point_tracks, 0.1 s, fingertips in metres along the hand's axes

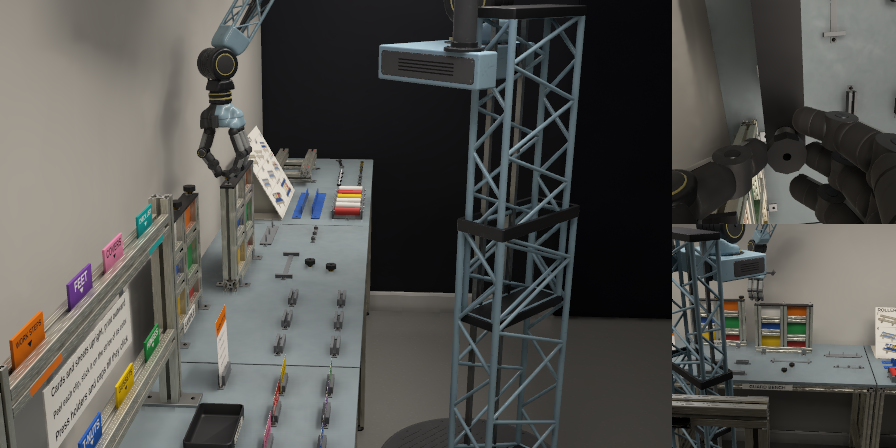R -292 -146 2249, 5 96 27, 98 0 -18, 25, tips 0 -24 175, 30 15 177, 0 25 179, -30 16 176. Base. Camera 1621, 1 -96 -28
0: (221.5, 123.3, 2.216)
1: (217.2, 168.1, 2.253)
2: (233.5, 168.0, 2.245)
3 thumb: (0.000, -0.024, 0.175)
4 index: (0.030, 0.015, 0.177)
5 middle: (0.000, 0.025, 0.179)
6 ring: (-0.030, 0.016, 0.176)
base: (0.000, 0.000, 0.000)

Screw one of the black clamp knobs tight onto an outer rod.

0: (221.8, 126.1, 2.217)
1: (220.1, 170.9, 2.253)
2: (231.1, 170.8, 2.247)
3 thumb: (0.000, -0.017, 0.173)
5 middle: (0.000, 0.013, 0.175)
